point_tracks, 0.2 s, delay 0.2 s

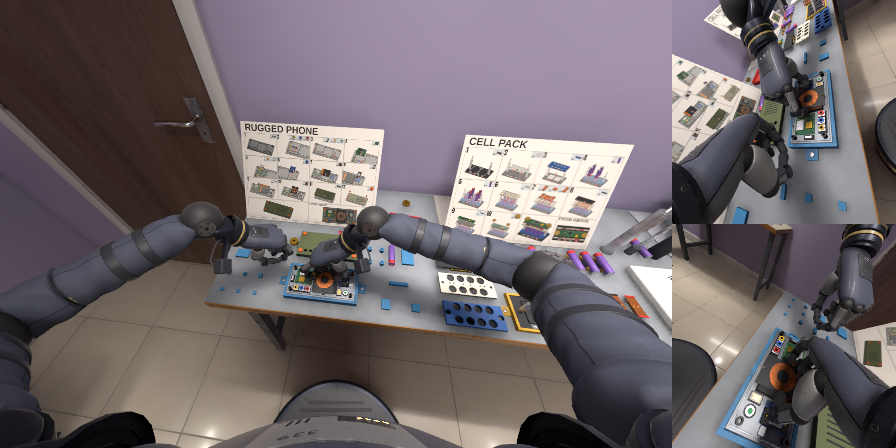R -27 149 624, -1 77 63, -99 -8 9, 29, tips 16 18 107, 16 79 108, 6 45 62, -10 43 56, -22 41 51. L -154 99 619, 1 65 76, -92 30 -25, 0, tips 17 -40 105, 20 -51 107, 6 -43 68, -10 -41 60, -21 -40 55. Base. Head 0 50. Camera 1379, 0 -65 -76
0: (323.7, 247.3, 0.548)
1: (333.9, 280.5, 0.622)
2: (315.5, 278.6, 0.626)
3: (0.016, 0.018, 0.107)
4: (0.016, 0.079, 0.108)
5: (0.006, 0.045, 0.062)
6: (-0.010, 0.043, 0.056)
7: (-0.022, 0.041, 0.051)
10: (265.8, 232.6, 0.528)
11: (272.5, 262.2, 0.617)
12: (280.0, 259.6, 0.622)
13: (0.017, -0.040, 0.105)
14: (0.020, -0.051, 0.107)
15: (0.006, -0.043, 0.068)
16: (-0.010, -0.041, 0.060)
17: (-0.021, -0.040, 0.055)
base: (0.000, 0.000, 0.000)
head: (0.001, 0.868)

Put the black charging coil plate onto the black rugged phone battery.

0: (323.7, 247.9, 0.550)
1: (333.3, 280.8, 0.624)
2: (316.1, 279.1, 0.628)
3: (0.016, 0.019, 0.107)
4: (0.016, 0.077, 0.108)
6: (-0.010, 0.043, 0.055)
7: (-0.021, 0.041, 0.051)
10: (265.8, 232.6, 0.528)
11: (272.5, 262.2, 0.617)
12: (280.0, 259.7, 0.622)
13: (0.018, -0.041, 0.105)
14: (0.020, -0.049, 0.106)
head: (0.001, 0.866)
